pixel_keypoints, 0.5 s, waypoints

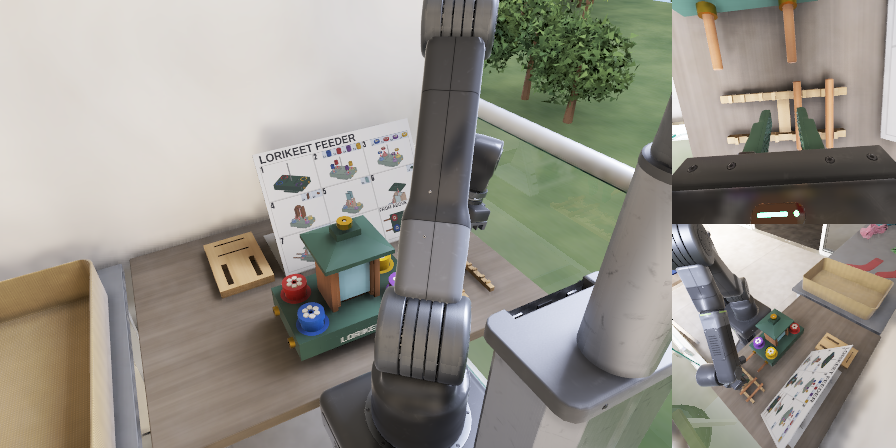R 264 49 1061, -18 86 48, -40 -50 76, 30. Base. Camera 738, -6 -82 -57

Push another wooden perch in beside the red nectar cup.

R633455530623531529612515528 B500500500
